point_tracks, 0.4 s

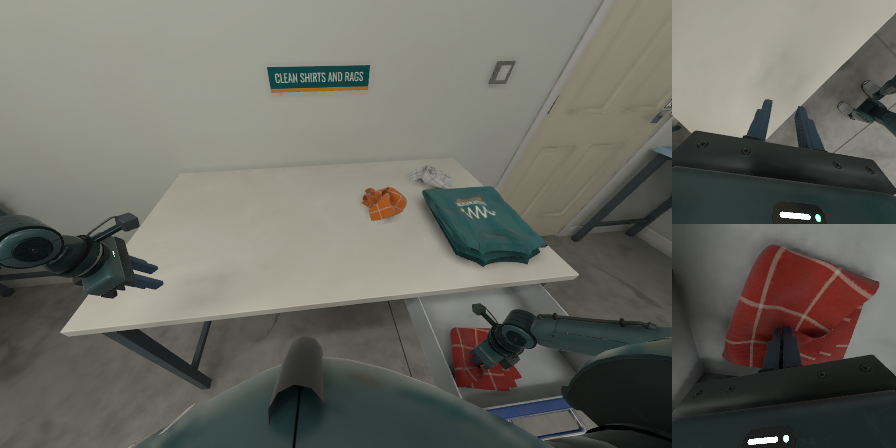R 400 378 628, -1 73 68, 88 -31 35, 2. L -404 115 493, 13 44 89, 61 67 -42, 33. Base. Head -7 43. Camera 1380, 0 -73 -68
0: (499.7, 342.3, 0.546)
1: (475.0, 360.0, 0.624)
2: (480.1, 355.9, 0.632)
10: (91.2, 259.3, 0.386)
11: (154.4, 285.0, 0.482)
12: (148.2, 266.3, 0.504)
base: (0.000, 0.000, 0.000)
head: (-0.120, 0.749)

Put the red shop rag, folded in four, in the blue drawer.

0: (507.0, 337.6, 0.526)
1: (480.8, 356.4, 0.604)
2: (485.6, 352.5, 0.611)
10: (91.3, 259.2, 0.387)
11: (154.5, 284.9, 0.482)
12: (148.2, 266.3, 0.504)
head: (-0.122, 0.750)
